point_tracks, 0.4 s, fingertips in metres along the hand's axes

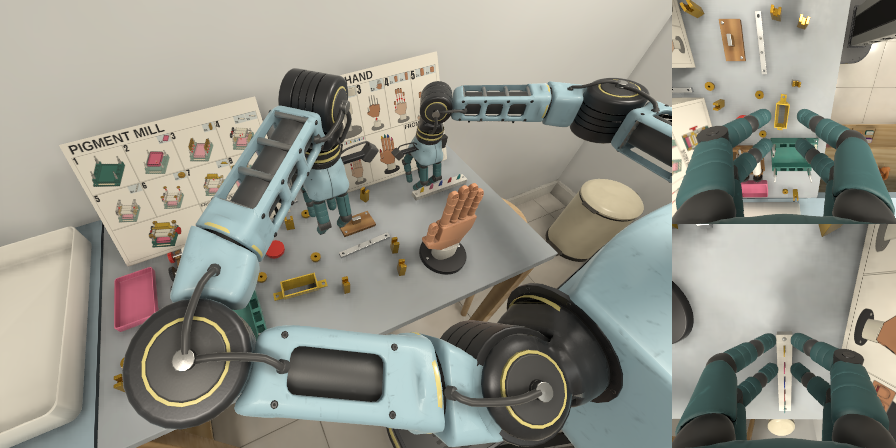R 219 -117 856, 4 63 78, -39 -71 59, 14, tips 18 -15 131, 19 15 131, -19 15 131, -19 -14 131. L -16 -15 571, 5 62 79, 38 72 -58, 25, tips 18 21 131, 19 -21 131, -19 -21 131, -19 21 131. Base. Camera 676, -3 -62 -79
0: (426.4, 141.3, 0.763)
1: (421.6, 182.8, 0.846)
2: (414.6, 174.7, 0.866)
3 thumb: (0.018, -0.015, 0.131)
4 index: (0.019, 0.015, 0.131)
5 middle: (-0.019, 0.015, 0.131)
6 ring: (-0.019, -0.014, 0.131)
10: (320.1, 162.5, 0.477)
11: (330.6, 223.9, 0.558)
12: (321.1, 205.7, 0.585)
13 thumb: (0.018, 0.021, 0.131)
14 index: (0.019, -0.021, 0.131)
15 middle: (-0.019, -0.021, 0.131)
16 ring: (-0.019, 0.021, 0.131)
base: (0.000, 0.000, 0.000)

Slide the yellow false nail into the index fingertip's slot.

0: (426.1, 143.3, 0.767)
1: (421.0, 184.2, 0.851)
2: (414.1, 176.1, 0.871)
3 thumb: (0.018, -0.015, 0.130)
6 ring: (-0.019, -0.015, 0.131)
10: (320.1, 162.5, 0.477)
11: (330.6, 223.7, 0.558)
12: (321.2, 205.7, 0.585)
13 thumb: (0.019, 0.021, 0.131)
15 middle: (-0.019, -0.021, 0.132)
